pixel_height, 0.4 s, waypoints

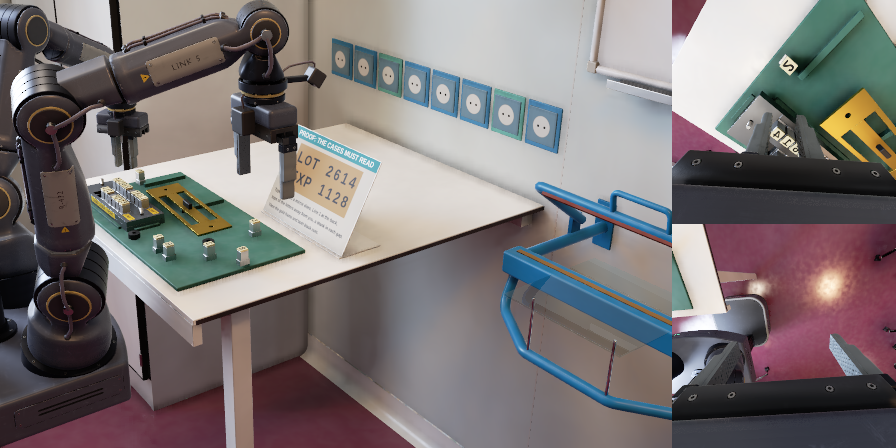R -100 481 1240, 0 100 0, 60 0 -80, 110. L -486 730 1976, 0 100 -1, 96 0 -27, 28. Base. Camera 818, 1 41 91, 100 -1 0

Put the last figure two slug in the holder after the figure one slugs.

R263177338 L138160071501568500500 B500500500
